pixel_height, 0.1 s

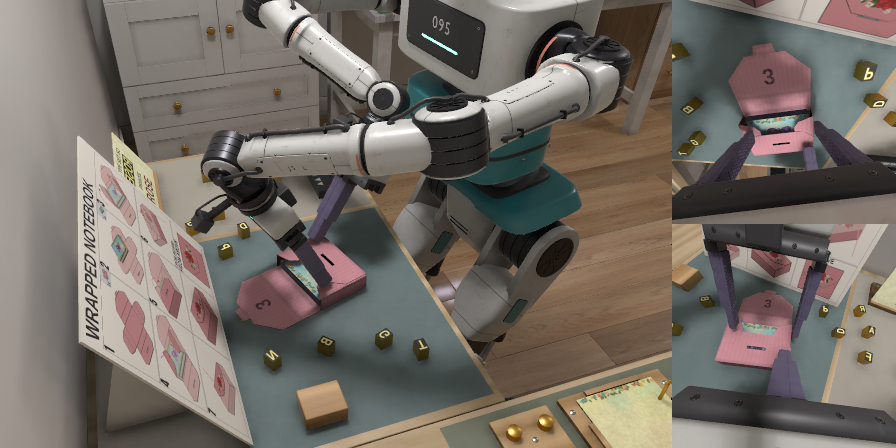R -30 673 829, -46 82 -33, -58 0 81, 0. L -53 675 759, 36 91 22, -59 4 81, 109. Base. Camera 721, 0 62 79, 100 0 0

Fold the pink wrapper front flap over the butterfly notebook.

R316234043501500499500 L297252064500500500500 B500500500
